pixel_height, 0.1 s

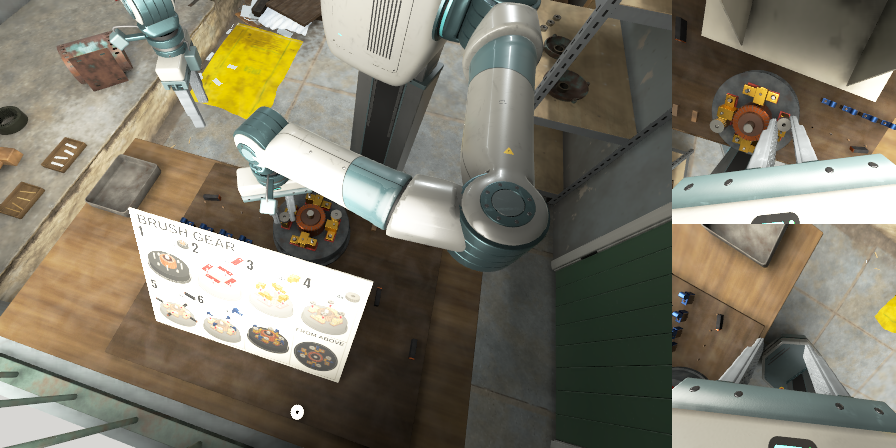R -319 593 592, 0 100 0, -9 0 100, 72. L -97 634 321, 0 100 0, -98 0 -19, 23. Base. Camera 746, 3 90 43, 100 -3 0

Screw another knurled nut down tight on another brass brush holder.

R200109153500500500500 L283214113500572500477
